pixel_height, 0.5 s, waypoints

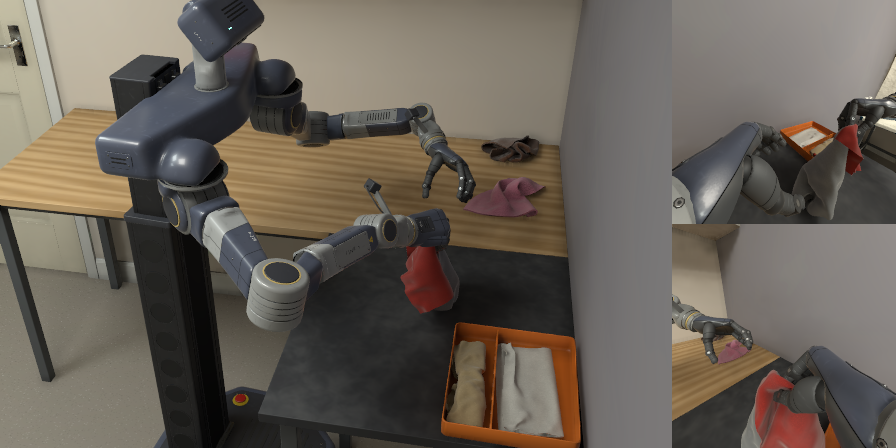R 187 901 1378, 10 75 66, 94 -29 18, 0, tips 15 40 125, 22 51 126, 5 50 126, -12 47 122, -28 49 110. L 242 913 1564, -26 63 -73, -83 24 50, 75, tips 15 -2 124, 21 -92 126, 4 -91 125, -12 -92 121, -28 -93 108. Base. Camera 1129, -1 54 84, 100 1 0

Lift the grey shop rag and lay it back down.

R426221259479510509500t503527489i498483494m500493496r500500500l500500500 L441206184496494515499t500500500i501499500m500500500r500500501l500500500 B500500500
